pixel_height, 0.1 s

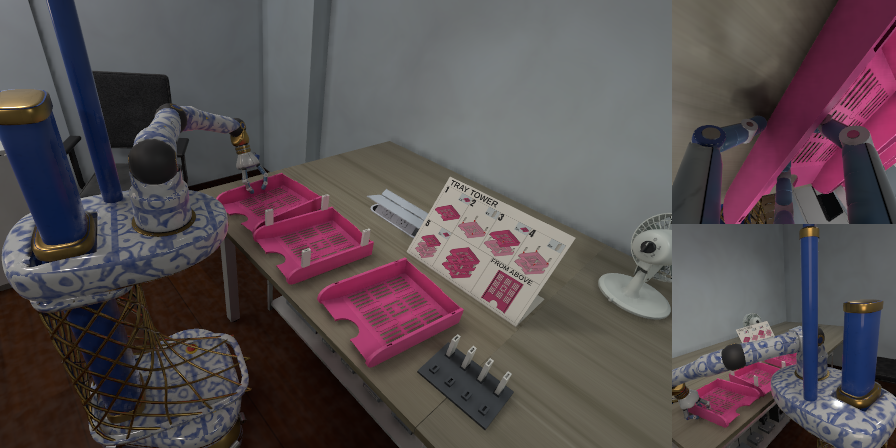R -258 789 1382, 33 89 -32, 63 -46 -62, 46, tips 0 -31 146, 27 15 147, -26 15 146. Base. Camera 822, 5 56 83, 100 -10 0

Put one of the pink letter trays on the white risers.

R254188033500500500497t500502500i497499500m502499500 B500500500
